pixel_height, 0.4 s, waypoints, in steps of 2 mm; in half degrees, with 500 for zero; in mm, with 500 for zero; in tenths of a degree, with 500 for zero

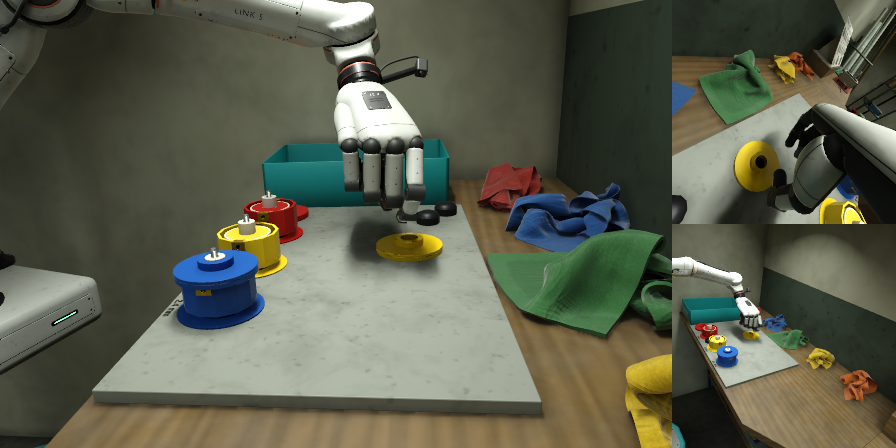R 71 225 720, -1 100 -1, 24 0 -97, 28, tips 23 32 154, 23 101 156, 9 62 105, -14 57 94, -30 56 85. Base. Camera 1095, -2 30 95, 100 5 0

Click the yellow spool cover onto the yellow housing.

R407222428501500499499t499500500i500500500m500500500r500500500l500500500 B500500500
